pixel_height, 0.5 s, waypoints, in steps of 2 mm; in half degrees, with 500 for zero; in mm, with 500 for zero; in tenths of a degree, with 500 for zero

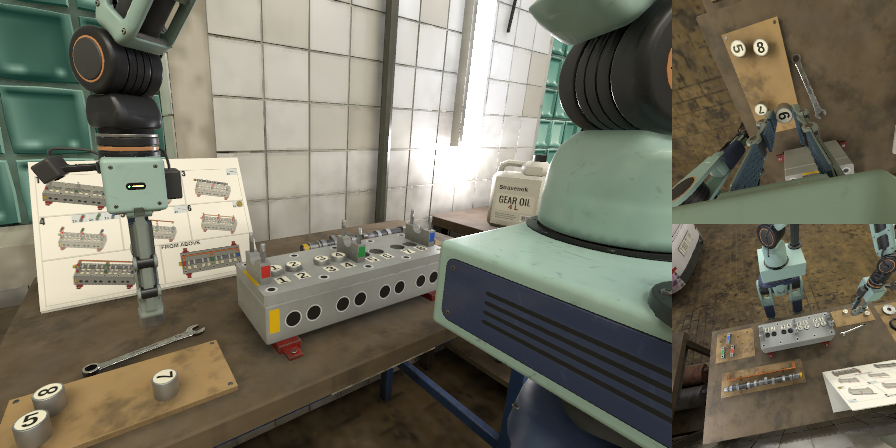R -244 215 410, -1 100 0, -54 0 84, 29. Base. Camera 1159, 1 27 96, 100 -2 0

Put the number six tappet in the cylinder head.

R218220515500501499492 B500500500
